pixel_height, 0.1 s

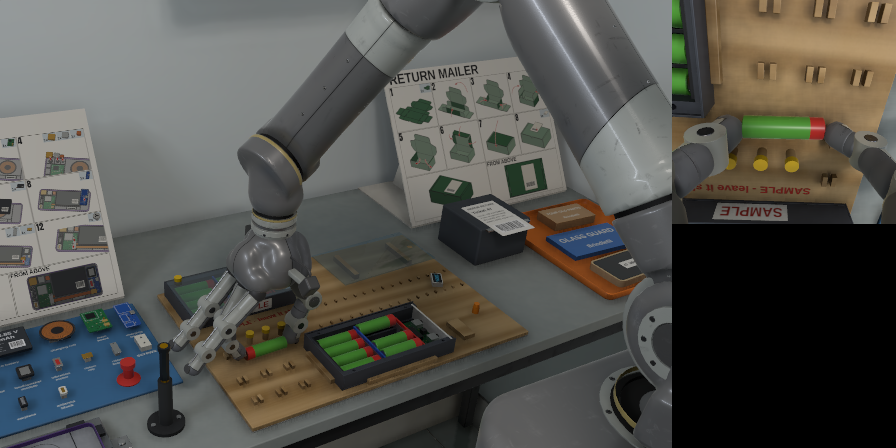R -51 685 927, -3 100 -2, -83 -3 -55, 62, tips 0 -44 176, 30 124 157, 0 42 178, -30 121 160. Camera 720, 3 47 88, 100 -7 0

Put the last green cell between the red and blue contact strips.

R264337036500500500484t500508498i500495505m500486497r500499501
